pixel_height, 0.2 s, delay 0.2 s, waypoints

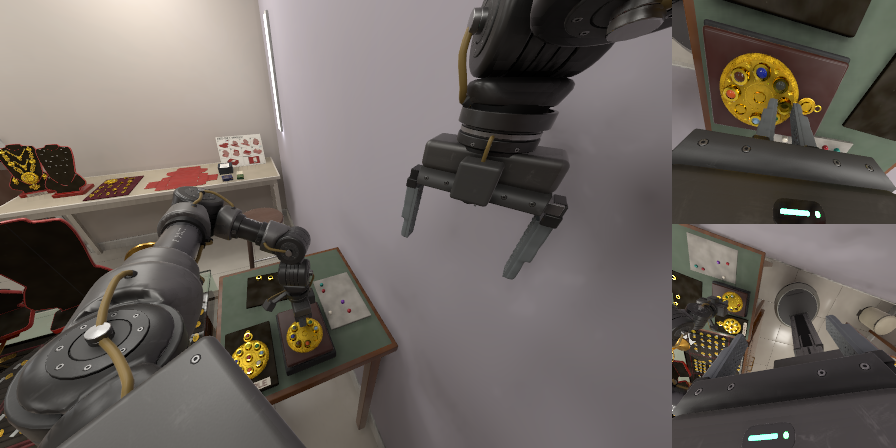R 147 177 216, 0 100 0, 78 0 -62, 110. L -108 642 414, 0 100 0, -36 0 93, 20. Base. Camera 715, 0 56 83, 100 0 0

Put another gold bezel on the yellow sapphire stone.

R453243539 L301319065500500500505 B500500499
